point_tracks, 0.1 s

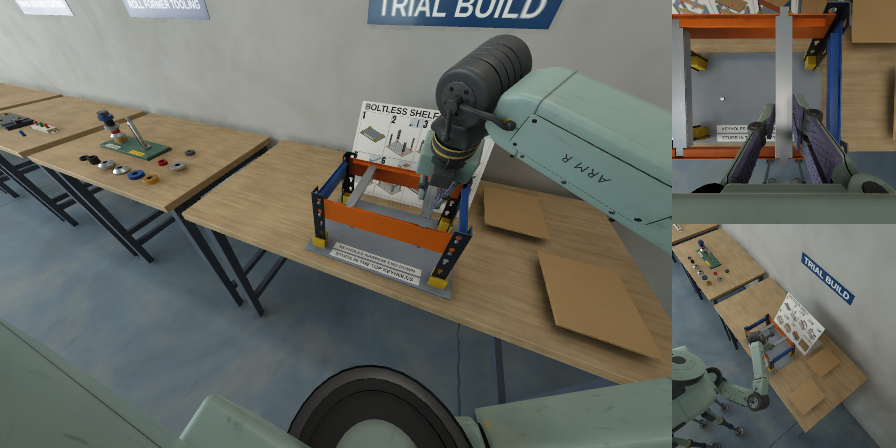R 202 -63 474, 17 38 91, 91 29 -29, 21. Base. Head 23 45. Camera 501, 0 -71 -70
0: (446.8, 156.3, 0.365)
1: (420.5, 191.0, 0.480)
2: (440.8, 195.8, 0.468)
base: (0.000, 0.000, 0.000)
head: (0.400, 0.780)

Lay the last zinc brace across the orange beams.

0: (446.0, 159.1, 0.368)
1: (424.8, 194.3, 0.480)
2: (435.3, 196.8, 0.473)
head: (0.398, 0.779)
